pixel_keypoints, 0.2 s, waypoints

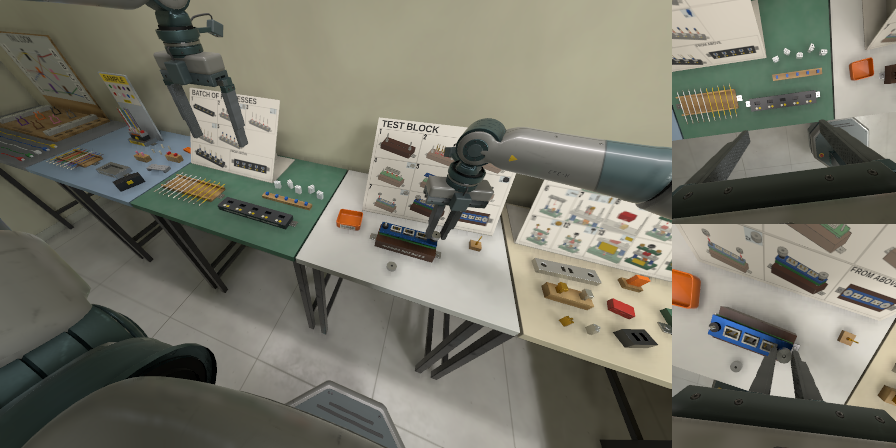R 272 25 608, 0 69 72, 99 10 -9, 27. L -289 -217 553, 0 69 72, 94 25 -24, 128. Camera 1324, 0 -69 -73

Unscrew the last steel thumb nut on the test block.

R615462500593512497604513503 L361285501
